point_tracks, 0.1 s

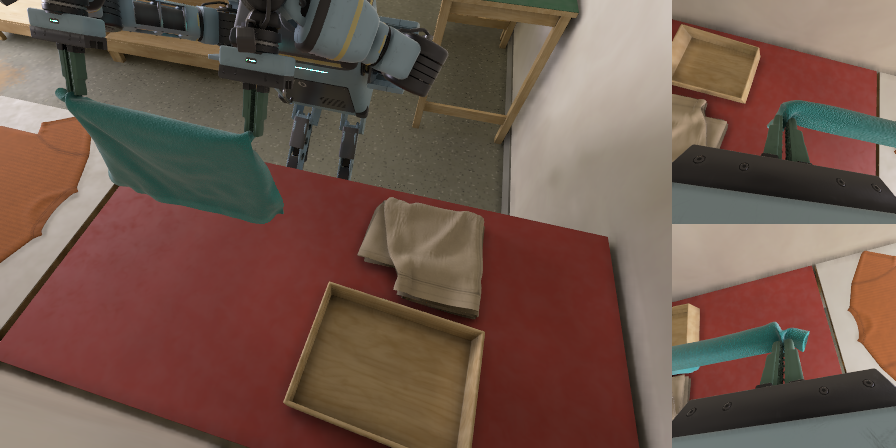R -484 -254 649, -15 90 41, -96 -23 14, 4. L -142 -166 602, -16 90 41, -96 -24 15, 6. Base. Camera 833, 0 -53 -85
0: (65.2, 13.2, 0.600)
1: (81.1, 88.0, 0.647)
2: (70.1, 85.8, 0.651)
10: (257.4, 51.1, 0.553)
11: (246.0, 125.9, 0.604)
12: (260.0, 128.9, 0.600)
base: (0.000, 0.000, 0.000)

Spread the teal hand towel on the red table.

0: (63.8, 23.1, 0.596)
1: (80.5, 97.8, 0.643)
2: (68.5, 95.2, 0.647)
10: (256.6, 61.8, 0.549)
11: (245.6, 136.1, 0.601)
12: (259.7, 139.2, 0.597)
